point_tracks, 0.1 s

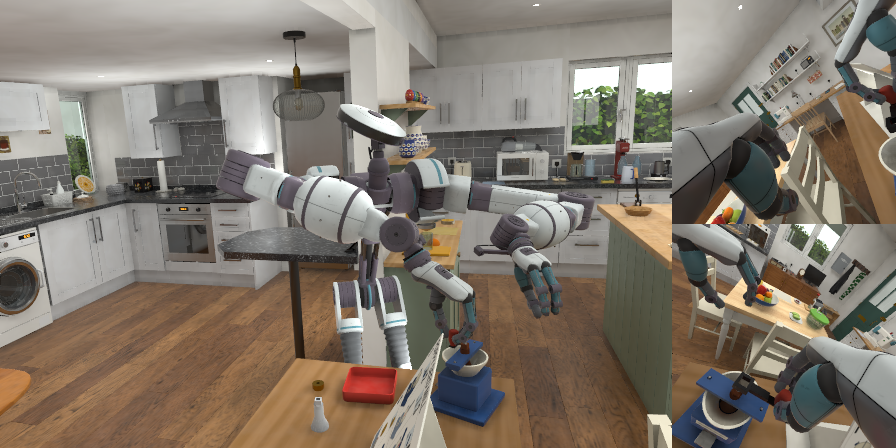R 263 245 1097, 6 97 22, 80 8 -59, 11, tips 22 42 153, 34 75 154, 8 73 154. L 499 204 1169, 16 95 -28, -4 29 96, 45, tips 21 -25 153, 33 -91 154, 9 -90 154. Base. Camera 691, -5 -98 -20
0: (451.0, 280.9, 1.070)
1: (444.8, 329.7, 1.106)
2: (457.9, 332.7, 1.087)
3: (0.022, 0.042, 0.153)
4: (0.034, 0.075, 0.154)
5: (0.008, 0.073, 0.154)
10: (528.3, 259.5, 1.203)
11: (535.9, 309.2, 1.200)
12: (548.0, 305.9, 1.138)
13: (0.021, -0.025, 0.153)
14: (0.033, -0.091, 0.154)
15: (0.009, -0.090, 0.154)
base: (0.000, 0.000, 0.000)

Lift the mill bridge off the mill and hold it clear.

0: (445.9, 273.2, 1.070)
1: (443.4, 322.9, 1.101)
2: (451.8, 324.6, 1.089)
3: (0.023, 0.056, 0.149)
4: (0.033, 0.068, 0.152)
5: (0.008, 0.067, 0.151)
10: (516.6, 261.5, 1.195)
11: (520.2, 311.5, 1.199)
12: (535.9, 309.3, 1.137)
14: (0.034, -0.091, 0.154)
base: (0.000, 0.000, 0.001)
